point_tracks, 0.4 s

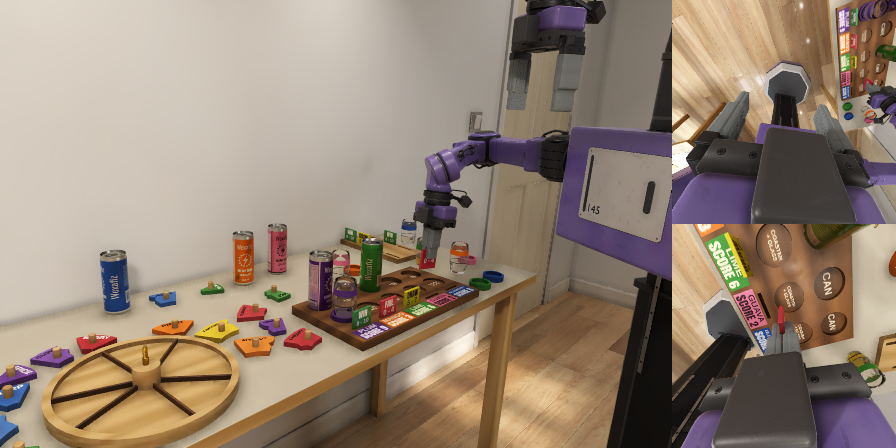R 228 71 1178, -11 98 19, -59 -22 78, 5. L 295 -178 703, -4 97 25, -24 -25 94, 94. Base. Camera 466, 4 -97 -25
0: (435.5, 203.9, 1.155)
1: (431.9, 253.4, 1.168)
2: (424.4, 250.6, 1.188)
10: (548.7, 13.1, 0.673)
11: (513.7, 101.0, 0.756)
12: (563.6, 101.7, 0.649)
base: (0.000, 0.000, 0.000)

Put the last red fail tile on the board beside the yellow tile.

0: (440.7, 226.3, 1.129)
1: (437.2, 276.7, 1.142)
2: (428.8, 273.8, 1.159)
10: (548.7, 13.1, 0.673)
11: (513.7, 101.0, 0.756)
12: (563.6, 101.8, 0.649)
